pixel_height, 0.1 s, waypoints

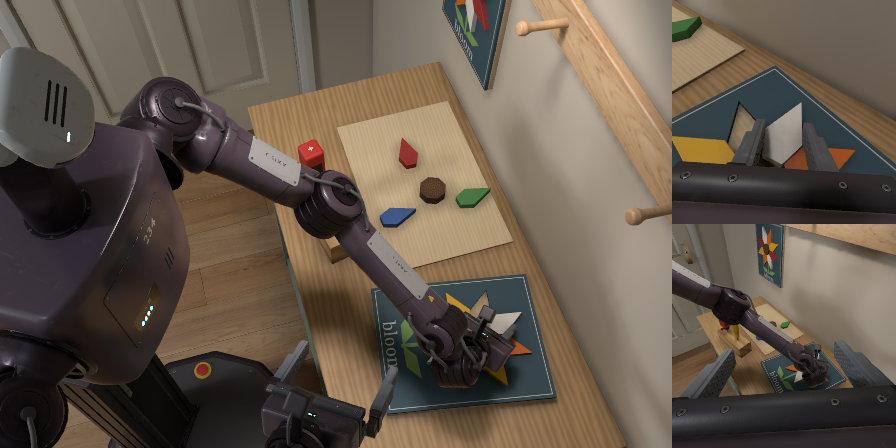R -22 853 310, 37 39 84, 93 -14 -35, 110. L 268 1299 554, 53 57 63, 77 0 -64, 41. Base. Camera 1340, -3 86 52, 100 4 0

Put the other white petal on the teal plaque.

R345365487 L499322040500502500490 B500500500
